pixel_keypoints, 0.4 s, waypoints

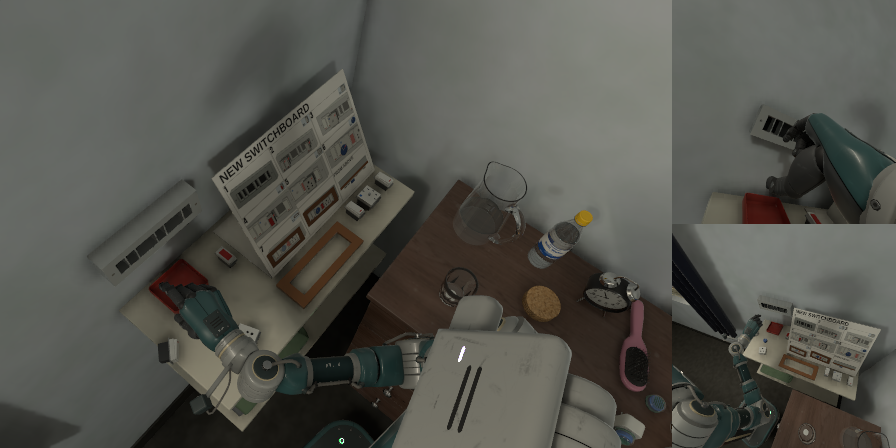R -306 147 863, -74 -16 65, -22 -86 -46, 40, tips 15 9 124, 15 84 125, 6 43 74, -10 40 66, -21 39 60. Base. Camera 1011, 11 -50 -86

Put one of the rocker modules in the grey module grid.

R363645520337674509328625541t500500500i500499500m500500500r500500500l500500500 B500500500
